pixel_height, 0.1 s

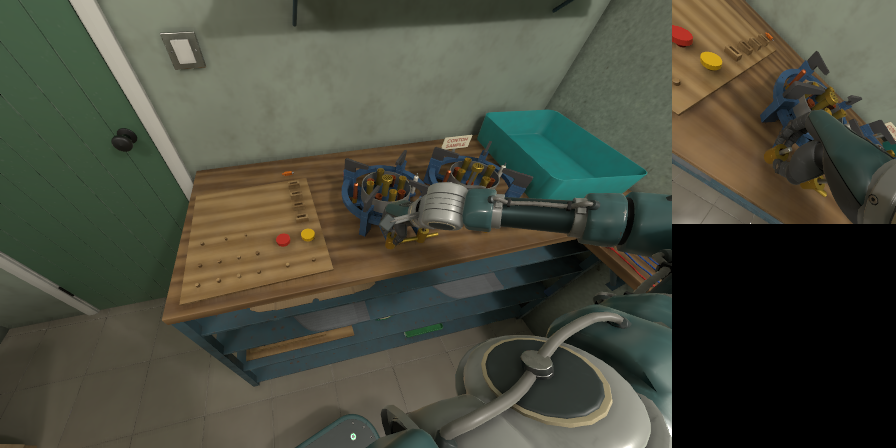R 146 513 417, 0 100 -1, -32 1 95, 18, tips 14 30 124, 24 63 125, 7 64 125, -10 42 56, -22 42 51. Base. Head -28 48. Camera 583, 0 75 67, 100 0 0

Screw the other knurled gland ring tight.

R391235069500549499485t504522493i498489497m499488495r500501499l500500500 B500500500
